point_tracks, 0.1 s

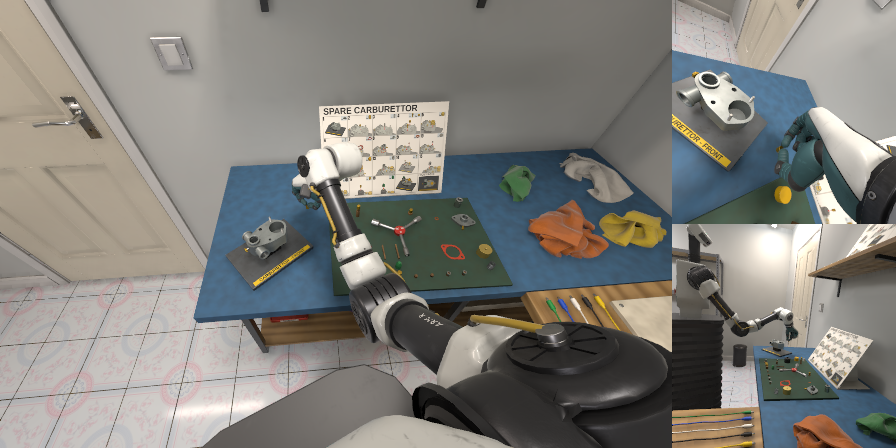R -79 -51 790, 0 64 77, -80 -46 39, 0, tips 17 36 107, 19 54 108, 7 43 70, -10 40 62, -21 39 57. Base. Head -26 49. Camera 694, 0 -65 -76
0: (303.3, 171.5, 0.698)
1: (309.7, 206.4, 0.786)
2: (304.3, 203.3, 0.793)
3: (0.017, 0.036, 0.107)
4: (0.019, 0.054, 0.108)
5: (0.007, 0.043, 0.070)
6: (-0.010, 0.040, 0.062)
7: (-0.021, 0.039, 0.057)
base: (0.000, 0.000, 0.000)
head: (-0.448, 0.851)

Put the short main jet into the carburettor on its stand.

0: (284.8, 175.8, 0.686)
1: (293.7, 210.2, 0.776)
2: (287.1, 208.4, 0.780)
3: (0.017, 0.039, 0.106)
4: (0.019, 0.052, 0.107)
5: (0.007, 0.043, 0.071)
6: (-0.010, 0.041, 0.063)
base: (0.000, 0.000, 0.001)
head: (-0.446, 0.851)
